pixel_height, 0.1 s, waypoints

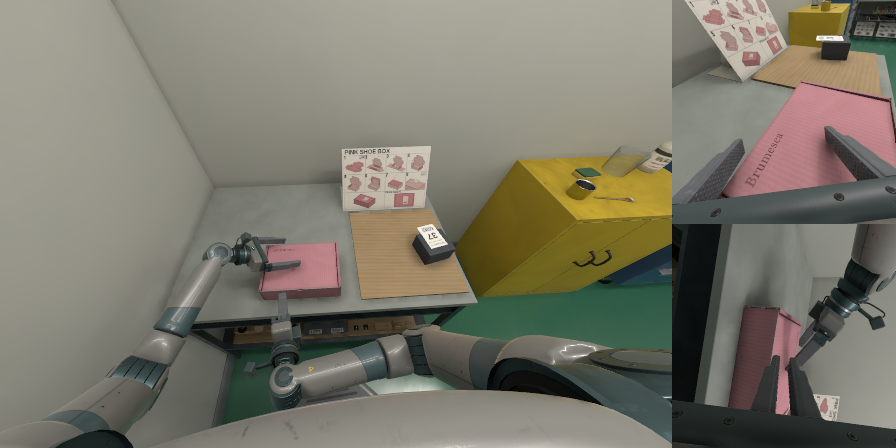R -170 706 275, -23 37 90, -3 -93 37, 14. L -181 741 478, 73 55 42, 54 -9 -83, 124. Base. Head -8 50. Camera 835, 0 77 64, 100 0 0

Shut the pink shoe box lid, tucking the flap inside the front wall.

R283298131501500500501 L288250097501500502499 B500500500
